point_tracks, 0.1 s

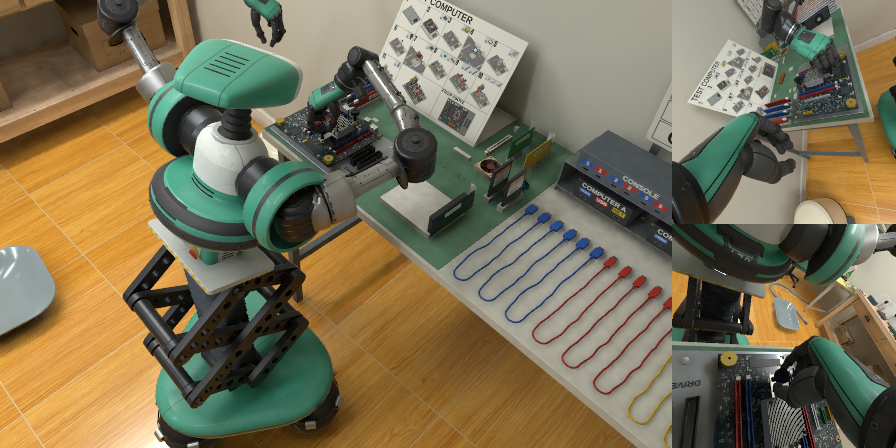R -32 -257 1651, 1 68 74, -100 8 -6, 9, tips 15 33 124, 15 70 126, 6 44 74, -10 41 66, -21 40 59. L -192 -523 1749, 2 67 74, -94 -24 24, 13, tips 15 -33 125, 24 -61 126, 7 -61 126, -10 -41 66, -21 -39 59. Base. Camera 1964, -1 -67 -74
0: (321.7, 90.0, 1.563)
1: (328.3, 127.0, 1.652)
2: (317.6, 127.7, 1.650)
3: (0.015, 0.033, 0.124)
4: (0.015, 0.070, 0.126)
5: (0.006, 0.044, 0.074)
6: (-0.010, 0.041, 0.066)
7: (-0.021, 0.040, 0.059)
10: (263.3, -0.8, 1.660)
11: (262.3, 37.9, 1.753)
12: (272.9, 39.9, 1.745)
13: (0.015, -0.033, 0.125)
14: (0.024, -0.061, 0.126)
15: (0.007, -0.061, 0.126)
16: (-0.010, -0.041, 0.066)
17: (-0.021, -0.039, 0.059)
base: (0.000, 0.000, 0.000)

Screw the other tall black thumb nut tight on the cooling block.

0: (321.8, 90.2, 1.561)
1: (326.3, 128.2, 1.648)
2: (319.6, 126.3, 1.653)
3: (0.016, 0.047, 0.120)
4: (0.017, 0.053, 0.121)
5: (0.006, 0.044, 0.072)
6: (-0.010, 0.041, 0.063)
7: (-0.021, 0.040, 0.056)
10: (263.2, -0.8, 1.660)
11: (262.1, 37.8, 1.753)
12: (272.9, 39.8, 1.745)
13: (0.015, -0.032, 0.125)
15: (0.007, -0.060, 0.126)
17: (-0.021, -0.040, 0.059)
